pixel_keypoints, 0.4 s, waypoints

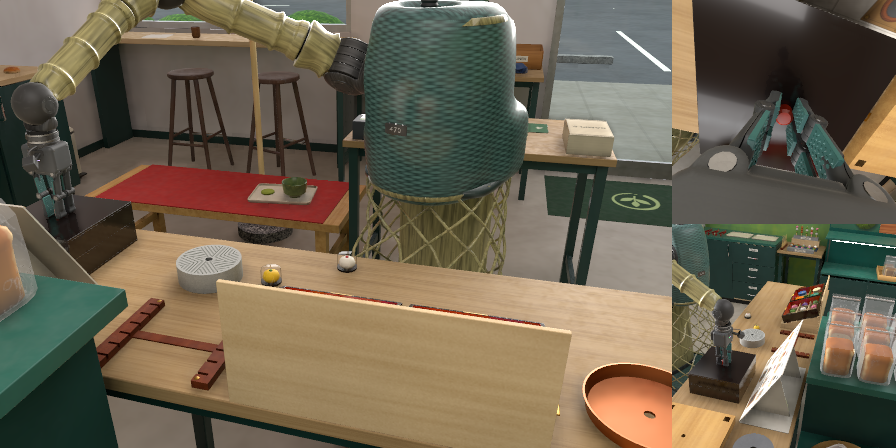R -620 -40 1293, 1 90 43, -95 -12 28, 19. Base. Camera 1460, -1 -91 -42

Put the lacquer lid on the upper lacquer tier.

R212396500237474497212470503
